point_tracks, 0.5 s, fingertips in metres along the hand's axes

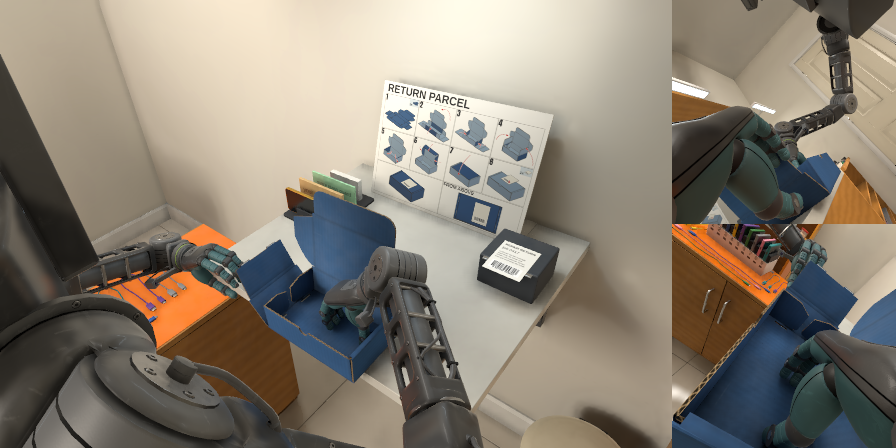R 21 203 896, 8 80 59, -76 -34 56, 59, tips 14 10 125, 21 85 125, 4 82 125, -13 83 122. L -210 129 965, 80 59 -13, -28 55 79, 41, tips 15 -19 124, 21 -75 125, 4 -75 126, -12 -76 121. Base. Camera 1525, -8 -81 -58
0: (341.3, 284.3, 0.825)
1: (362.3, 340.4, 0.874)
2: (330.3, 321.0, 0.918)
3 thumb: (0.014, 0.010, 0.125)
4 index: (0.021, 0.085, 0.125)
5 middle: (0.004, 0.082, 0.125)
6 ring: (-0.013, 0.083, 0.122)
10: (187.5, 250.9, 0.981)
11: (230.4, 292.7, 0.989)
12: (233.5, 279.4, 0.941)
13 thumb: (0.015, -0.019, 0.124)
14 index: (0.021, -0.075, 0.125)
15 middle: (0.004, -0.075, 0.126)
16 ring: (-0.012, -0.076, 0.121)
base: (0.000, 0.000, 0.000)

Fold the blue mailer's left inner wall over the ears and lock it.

0: (342.5, 293.4, 0.834)
1: (360.2, 346.8, 0.886)
2: (334.4, 331.2, 0.922)
3 thumb: (0.006, 0.017, 0.123)
5 middle: (0.003, 0.086, 0.127)
6 ring: (-0.013, 0.084, 0.122)
10: (208.9, 228.9, 0.998)
11: (241.0, 278.2, 1.001)
12: (241.1, 269.4, 0.945)
15 middle: (0.004, -0.077, 0.126)
